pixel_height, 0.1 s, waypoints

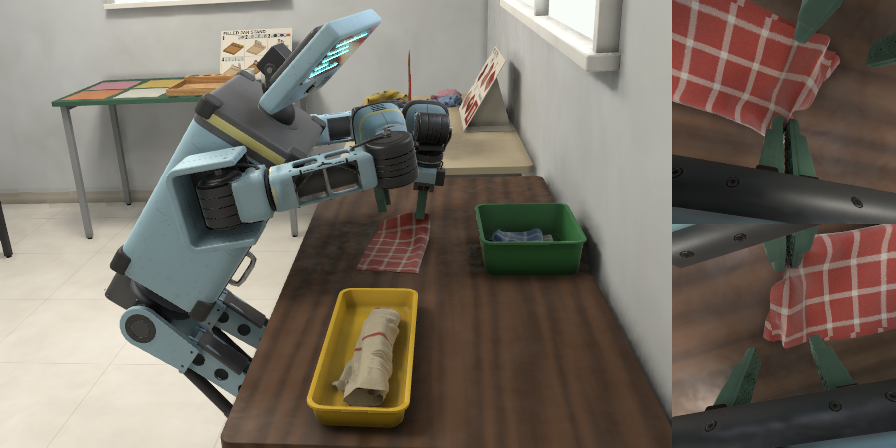R 84 574 1639, 13 99 -10, -21 -7 -97, 55. L 167 588 1597, -14 99 2, 16 0 99, 5. Base. Camera 645, -2 35 93, 100 6 0

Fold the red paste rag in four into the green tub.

R384204066501500500496 L419212057500500500499 B500500500
